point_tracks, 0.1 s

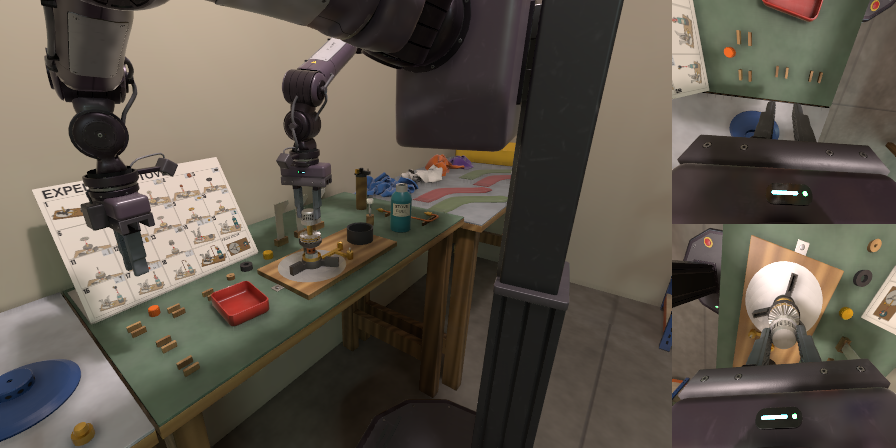R -66 -27 838, 4 93 36, -94 -9 32, 33. L -326 66 559, 4 93 36, 78 20 -60, 22. Base. Camera 434, -4 -93 -36
0: (304.4, 163.0, 0.795)
1: (317.9, 212.8, 0.830)
2: (297.9, 211.1, 0.846)
10: (115.1, 192.4, 0.516)
11: (140.5, 267.2, 0.547)
12: (129.4, 260.0, 0.572)
base: (0.000, 0.000, 0.000)

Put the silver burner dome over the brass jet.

0: (304.9, 169.0, 0.800)
1: (312.1, 217.7, 0.840)
2: (304.5, 217.0, 0.846)
